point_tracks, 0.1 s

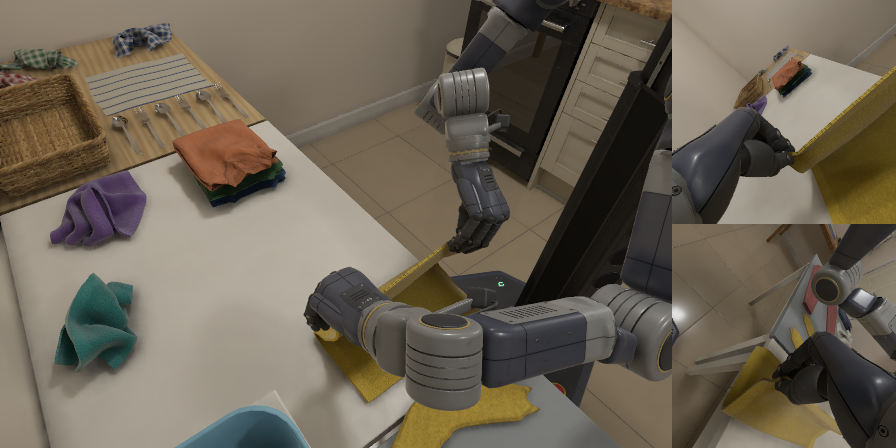R 211 31 718, -27 78 57, 56 61 -56, 0, tips 13 41 124, 22 50 126, 4 49 127, -13 48 122, -28 49 109. L 9 128 604, -20 50 84, 51 79 -35, 0, tips 15 -43 125, 22 -54 127, 3 -49 125, -12 -47 121, -28 -49 109. Base. Camera 1415, 0 -70 -71
0: (498.2, 181.1, 0.649)
1: (458.9, 237.7, 0.723)
2: (467.7, 245.4, 0.712)
3: (0.013, 0.041, 0.124)
4: (0.022, 0.050, 0.126)
5: (0.004, 0.049, 0.127)
6: (-0.013, 0.048, 0.122)
7: (-0.028, 0.049, 0.109)
10: (363.1, 281.7, 0.503)
11: (345.0, 321.6, 0.601)
12: (337.6, 309.2, 0.608)
13: (0.015, -0.043, 0.125)
14: (0.022, -0.054, 0.127)
15: (0.003, -0.049, 0.125)
16: (-0.012, -0.047, 0.121)
17: (-0.028, -0.049, 0.109)
base: (0.000, 0.000, 0.000)

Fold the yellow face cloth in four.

0: (509.6, 196.6, 0.643)
1: (465.1, 248.4, 0.721)
2: (473.8, 256.8, 0.711)
3: (0.021, 0.085, 0.097)
4: (0.018, 0.024, 0.112)
5: (0.006, 0.034, 0.117)
6: (-0.013, 0.047, 0.121)
10: (374.3, 304.8, 0.501)
11: (352.0, 337.2, 0.601)
12: (344.7, 324.4, 0.607)
13: (0.022, -0.088, 0.096)
14: (0.018, -0.024, 0.112)
15: (0.005, -0.038, 0.118)
